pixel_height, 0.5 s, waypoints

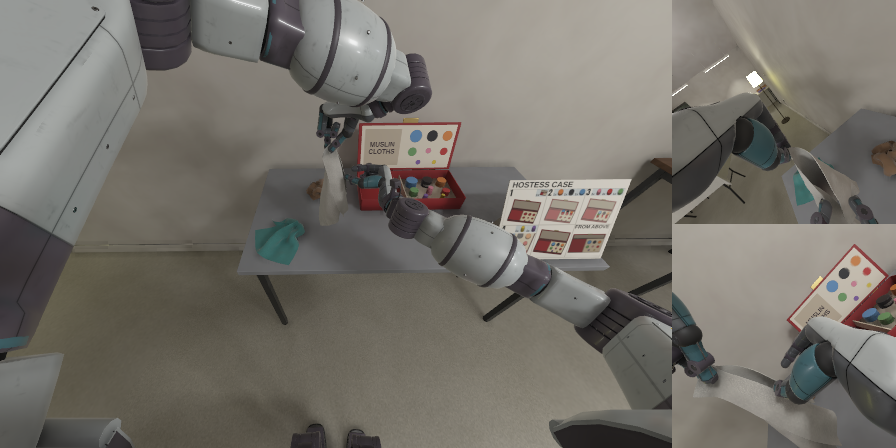R 56 432 614, -84 16 51, 52 -1 86, 14, tips 21 34 153, 23 82 155, 8 54 93. L -20 323 598, -33 94 9, 91 34 -24, 0, tips 19 -48 153, 25 -62 154, 9 -56 79. Base. Head 0 48. Camera 732, 0 74 67, 100 0 0

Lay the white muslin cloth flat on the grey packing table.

R344171294500500500501t500500500i500500500m500500500 L328143409500500500501t505474490i505525488m500500500 B500500500 E500500
